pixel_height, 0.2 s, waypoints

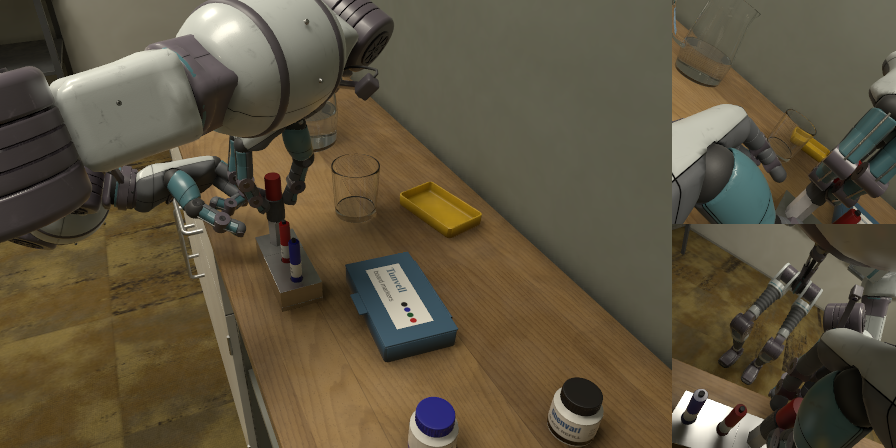R -97 437 685, -1 100 2, -98 0 -18, 17, tips 22 38 153, 34 76 154, 8 74 154. L -143 482 703, 82 38 -43, -46 -1 -89, 27, tips 22 -25 153, 22 -90 154, 8 -54 93. Base. Camera 556, -1 58 81, 100 2 0

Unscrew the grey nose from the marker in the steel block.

R273194118498457499485t500516496i498491497m500492497 L246213074500500500499t500500500i500499500m500500500 B500500500
